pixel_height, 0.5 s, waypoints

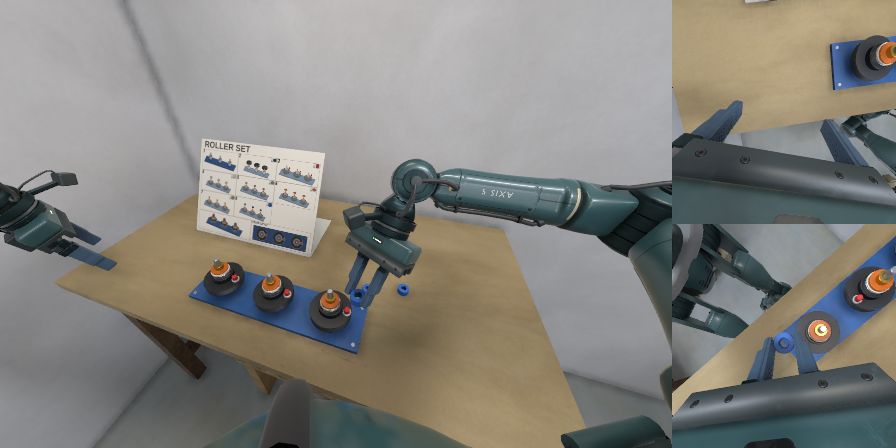R 41 338 235, -36 86 -36, -69 1 72, 27. L -512 343 346, 21 94 27, 78 0 -62, 110. Base. Camera 490, 0 61 79, 100 0 0

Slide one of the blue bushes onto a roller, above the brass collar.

R331280137501523500473 L098250147500500500500 B500500500
